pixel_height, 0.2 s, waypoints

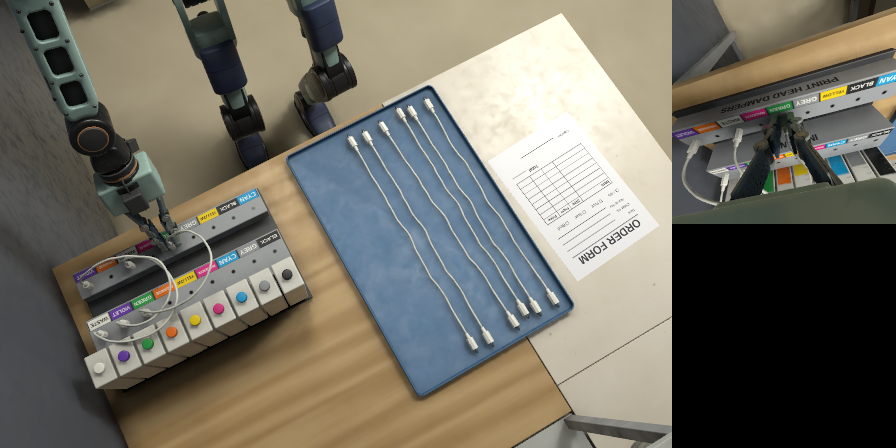R -311 1091 269, 21 89 -40, 89 -1 45, 12. Base. Camera 1160, 0 96 26, 100 0 0

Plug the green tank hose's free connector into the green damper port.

R166237075499500499509 B500500500
